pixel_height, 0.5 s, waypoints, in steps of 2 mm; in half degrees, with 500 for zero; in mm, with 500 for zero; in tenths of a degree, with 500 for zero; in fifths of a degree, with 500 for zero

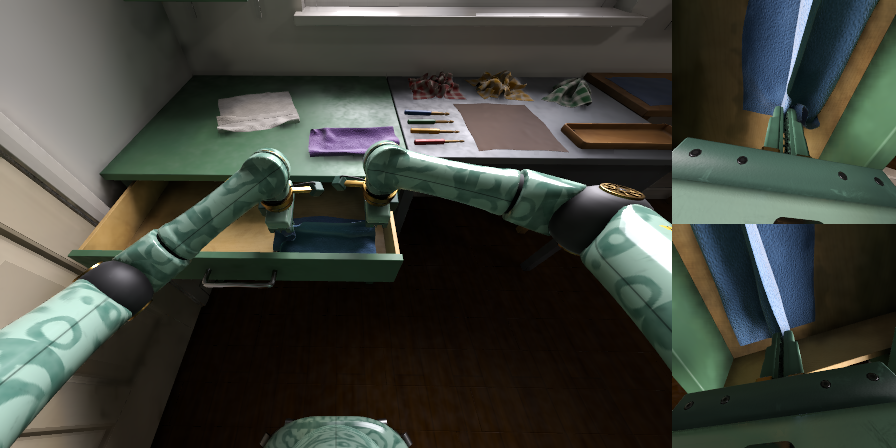R 87 474 377, -2 98 17, 2 -17 98, 2. L -120 485 371, 2 98 18, 1 18 -98, 4. Base. Head 0 52. Camera 1193, 0 79 61, 100 0 0

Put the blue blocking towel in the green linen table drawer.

R366218342508500500498 L292222340508500500503
